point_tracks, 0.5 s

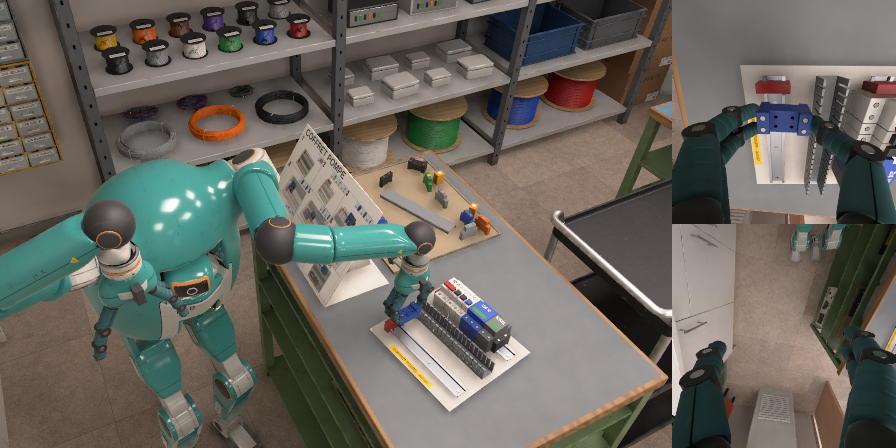R -327 174 1034, -2 74 67, 74 -44 51, 126, tips 0 -75 146, 12 74 147, -12 74 147. L 170 203 1460, -2 74 67, 83 -37 42, 52, tips 0 35 145, 12 -34 146, -12 -34 146. Base. Camera 1215, 2 -74 -67
0: (125.1, 278.3, 0.953)
1: (99.1, 350.8, 0.997)
2: (177.9, 305.1, 1.071)
3: (0.000, -0.075, 0.146)
4: (0.012, 0.074, 0.147)
5: (-0.012, 0.074, 0.147)
10: (412.1, 274.1, 1.379)
11: (418.7, 302.3, 1.476)
12: (394.9, 315.3, 1.445)
13: (0.000, 0.035, 0.145)
14: (0.012, -0.034, 0.146)
15: (-0.012, -0.034, 0.146)
base: (0.000, 0.000, 0.000)

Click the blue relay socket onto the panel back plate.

0: (125.1, 278.2, 0.953)
1: (99.2, 350.7, 0.997)
2: (178.0, 304.9, 1.071)
10: (408.8, 286.7, 1.386)
11: (412.7, 315.2, 1.479)
12: (394.5, 326.2, 1.453)
13: (0.000, 0.013, 0.139)
14: (0.012, -0.016, 0.142)
15: (-0.012, -0.017, 0.143)
